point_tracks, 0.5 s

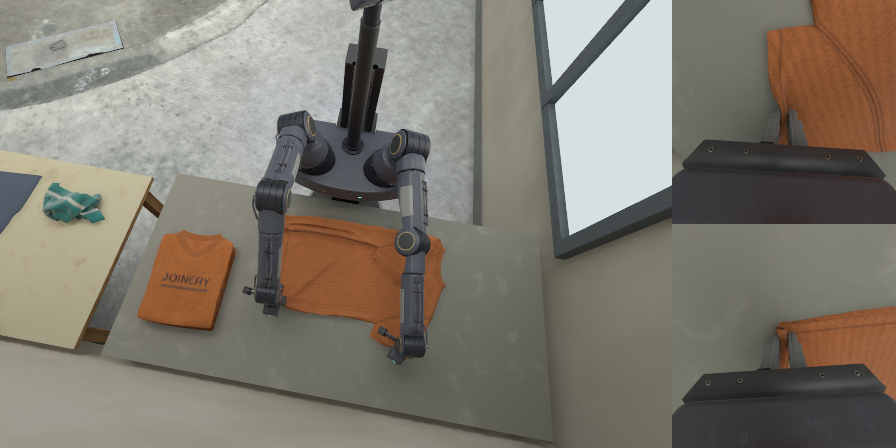R -222 300 1225, -3 37 93, 16 -92 37, 12. L 219 451 1181, -4 38 92, 61 -72 33, 11. Base. Camera 2069, 4 -38 -92
0: (271.7, 297.2, 1.113)
1: (275.4, 306.2, 1.219)
2: (277.3, 297.8, 1.231)
10: (402.7, 345.5, 1.071)
11: (397.2, 342.9, 1.186)
12: (392.6, 350.0, 1.176)
base: (0.000, 0.000, 0.000)

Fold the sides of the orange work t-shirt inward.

0: (271.8, 297.4, 1.116)
1: (275.7, 305.5, 1.223)
2: (277.2, 298.7, 1.232)
10: (402.5, 345.6, 1.073)
11: (396.6, 343.6, 1.188)
12: (392.8, 349.6, 1.180)
